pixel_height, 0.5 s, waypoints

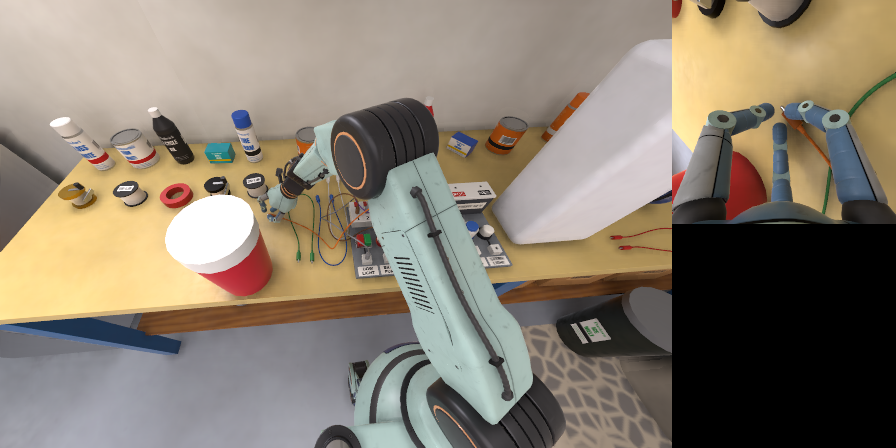R -226 613 479, -57 82 9, 80 58 -14, 17, tips 0 -21 146, 14 1 144, -14 2 144. Base. Head -5 55. Camera 639, 0 82 57, 100 0 0

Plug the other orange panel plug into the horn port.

R280207061503499517510t500499500i504509502m496508502 B500500500
